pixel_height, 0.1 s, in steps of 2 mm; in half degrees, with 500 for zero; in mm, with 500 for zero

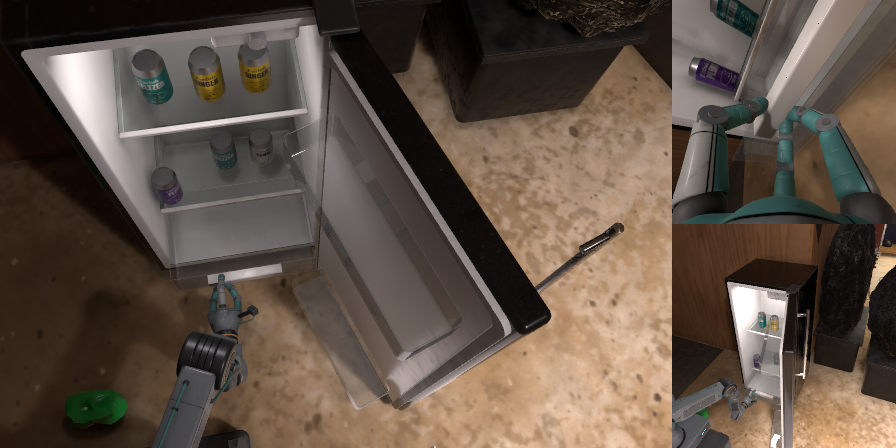R -227 1660 472, -14 23 96, 4 97 -23, 13, tips 0 -28 146, 6 6 147, -5 6 148. Camera 1837, 4 93 37, 100 -5 0

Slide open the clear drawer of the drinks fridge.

R222284089499500500508t500481502i507501500m496503500
